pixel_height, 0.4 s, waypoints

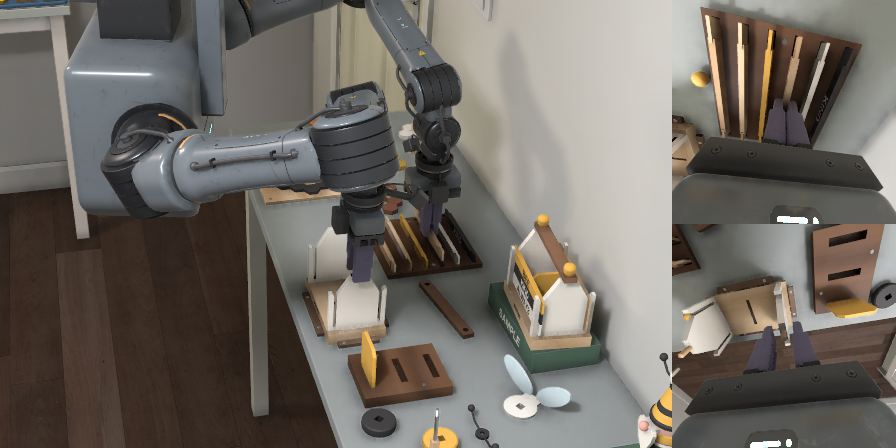R 56 1025 1488, -3 100 0, 24 1 -97, 26. L 195 1122 1768, 0 100 0, 97 0 24, 6. Base. Camera 1165, 1 53 85, 100 -2 0

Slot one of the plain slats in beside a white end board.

R358255188500455499500 L416217093500499500494 B500501500
